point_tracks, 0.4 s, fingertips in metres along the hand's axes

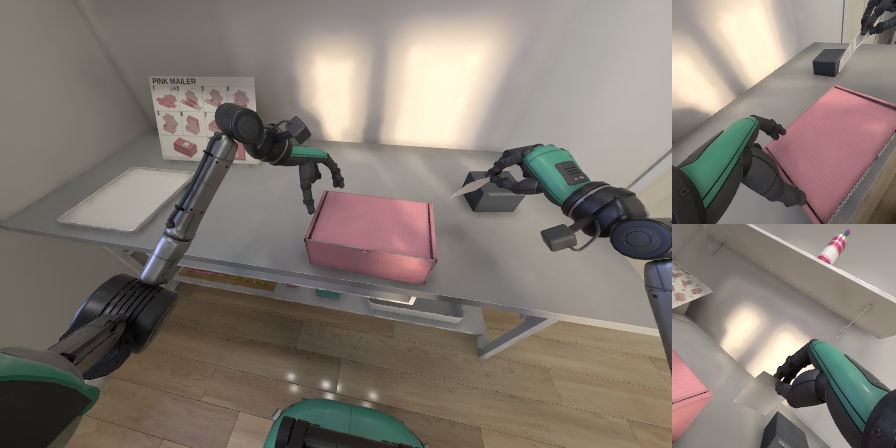R 320 -96 449, -14 -7 99, -20 -97 -10, 0, tips 15 42 123, 24 52 126, 6 53 125, -10 42 56, -22 42 51. L -24 -66 502, 28 77 58, -55 62 -56, 89, tips 15 5 124, 24 -99 126, 6 -99 125, -10 -40 66, -22 -39 60. Base. Head 10 38. Camera 1263, -3 -68 -73
0: (563.6, 163.9, 0.330)
1: (495.4, 180.0, 0.450)
2: (494.2, 170.1, 0.448)
3 thumb: (0.015, 0.042, 0.123)
4 index: (0.024, 0.052, 0.126)
5 middle: (0.006, 0.053, 0.125)
6 ring: (-0.010, 0.042, 0.056)
7 little: (-0.022, 0.042, 0.051)
10: (305.3, 141.3, 0.433)
11: (309.2, 207.9, 0.472)
12: (337.5, 181.2, 0.533)
13 thumb: (0.015, 0.005, 0.124)
14 index: (0.024, -0.099, 0.126)
15 middle: (0.006, -0.099, 0.125)
16 ring: (-0.010, -0.040, 0.066)
17 little: (-0.022, -0.039, 0.060)
base: (0.000, 0.000, 0.000)
head: (0.176, 0.662)

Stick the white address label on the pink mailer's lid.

0: (506.6, 141.4, 0.307)
1: (447.5, 177.4, 0.423)
2: (443.6, 167.6, 0.424)
3 thumb: (0.016, 0.056, 0.118)
4 index: (0.021, 0.043, 0.122)
5 middle: (0.005, 0.046, 0.121)
6 ring: (-0.010, 0.043, 0.056)
7 little: (-0.021, 0.041, 0.051)
10: (305.2, 141.3, 0.433)
11: (309.1, 207.9, 0.472)
12: (337.5, 181.2, 0.533)
14 index: (0.024, -0.098, 0.126)
16 ring: (-0.010, -0.041, 0.066)
17 little: (-0.021, -0.039, 0.060)
